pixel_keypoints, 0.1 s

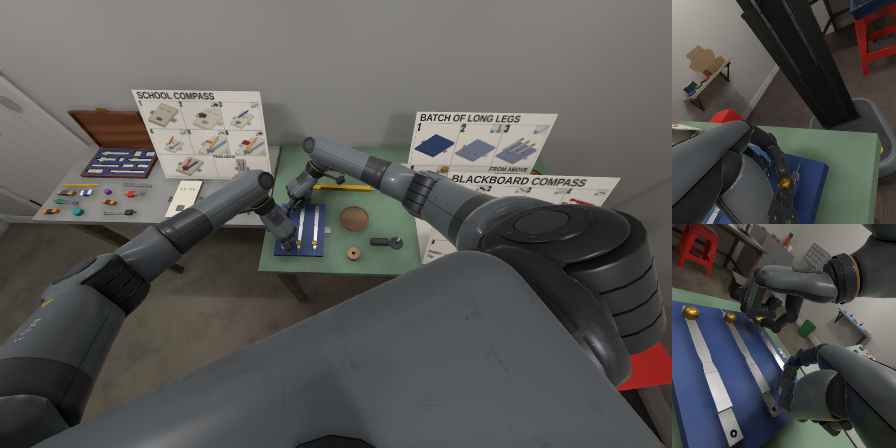R -126 -65 804, -12 54 83, -84 39 -37, 0, tips 35 77 94, 30 110 121, 6 40 65, -13 38 59. L -169 59 733, 0 48 88, -75 -58 32, 3, tips 17 -32 107, 25 -57 109, 6 -45 64, -14 -43 57. Base. Head -24 61. Camera 696, 0 -48 -88

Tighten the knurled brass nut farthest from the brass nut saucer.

R464438502467470502462473503t500500500i500498501m500499500r500500500 L439499499446523498448528501t501495498i500506496m500500500r500500500 B500500500
